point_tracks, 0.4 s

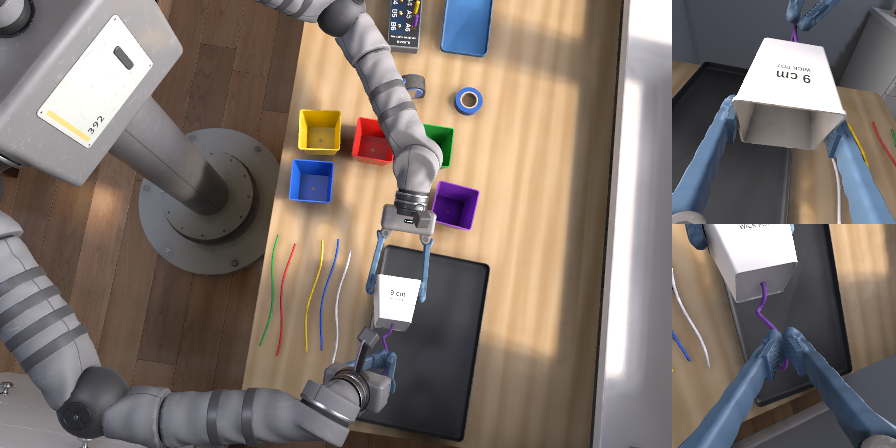R 90 248 984, 43 -7 90, 90 17 -41, 0. L 117 128 1061, -15 98 15, -99 -16 3, 83. Camera 1211, 0 -16 -99
0: (359.3, 381.5, 0.876)
1: (379.7, 358.3, 0.988)
2: (390.0, 361.3, 0.980)
10: (405.3, 228.6, 1.043)
11: (368.7, 284.3, 1.063)
12: (420.9, 292.8, 1.060)

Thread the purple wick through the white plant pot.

10: (405.3, 229.1, 1.042)
11: (371.1, 285.2, 1.061)
12: (418.6, 292.9, 1.059)
